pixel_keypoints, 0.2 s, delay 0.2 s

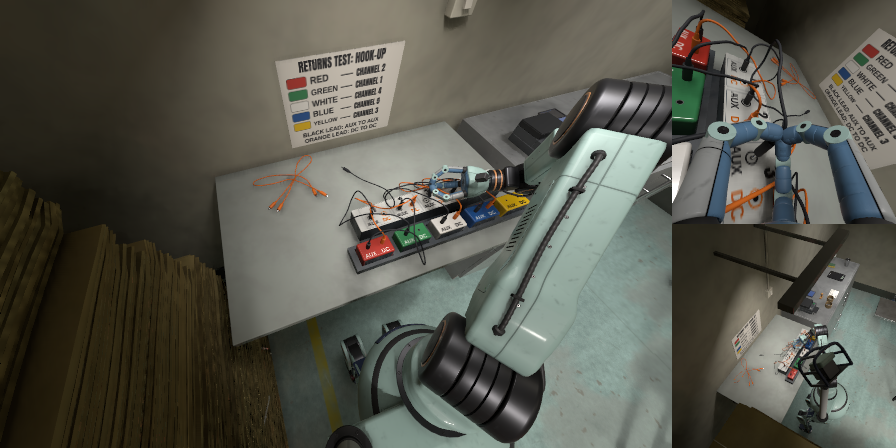R 286 -119 682, -95 2 32, 13 -89 43, 0, tips 0 -10 134, 2 4 134, -8 3 133. Base. Camera 1503, 0 -53 -85

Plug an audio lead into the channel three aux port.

R632439521588447520588439520t500511492i485489486m514493489 B500500500
